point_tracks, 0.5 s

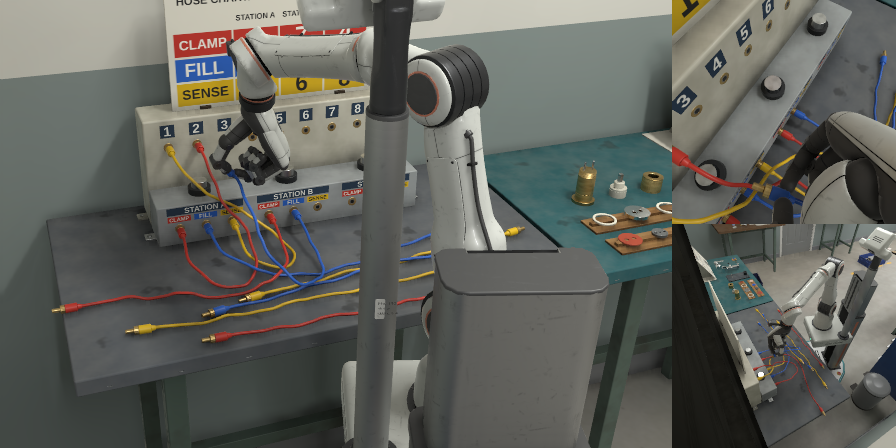R -211 -92 1703, -64 66 39, 70 30 64, 0, tips 24 52 154, 26 81 156, 9 64 89, -14 61 79, -32 59 72. Base. Camera 926, 2 -87 -49
0: (264.4, 132.7, 1.657)
1: (223.0, 174.2, 1.697)
2: (231.0, 177.7, 1.709)
3: (0.024, 0.052, 0.154)
4: (0.026, 0.081, 0.156)
5: (0.009, 0.064, 0.089)
6: (-0.014, 0.061, 0.079)
7: (-0.032, 0.059, 0.072)
base: (0.000, 0.000, 0.000)

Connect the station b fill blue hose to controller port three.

0: (269.7, 121.4, 1.724)
1: (227.4, 155.7, 1.773)
2: (235.1, 160.5, 1.784)
3: (0.027, 0.068, 0.146)
4: (0.029, 0.066, 0.147)
6: (-0.015, 0.061, 0.080)
7: (-0.031, 0.059, 0.072)
